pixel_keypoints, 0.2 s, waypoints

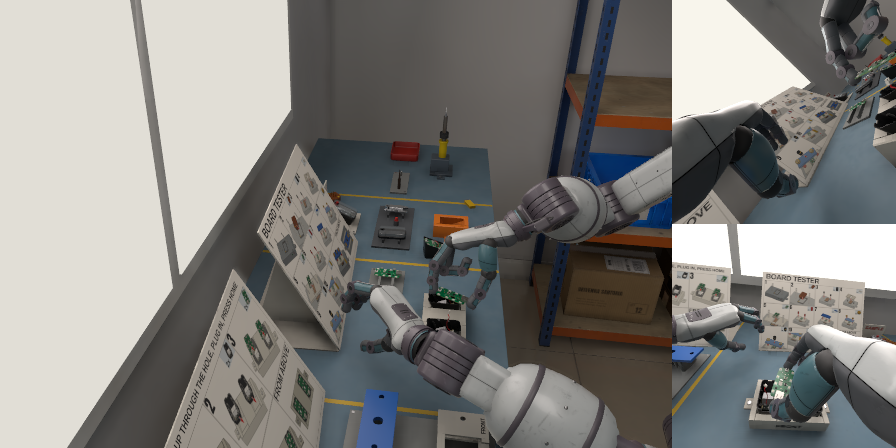R 232 135 1295, -31 94 11, -90 -33 27, 37, tips 21 18 153, 22 97 154, 8 55 81. L 48 190 1234, -51 37 78, 30 92 -24, 57, tips 21 -19 153, 30 -97 155, 5 -97 154. Base. Camera 1660, 0 -87 -49

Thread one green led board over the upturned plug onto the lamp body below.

R634519495625611496605600493t501505499i501495499m500499501 Lt500500500i500500500m500500501 B500500500
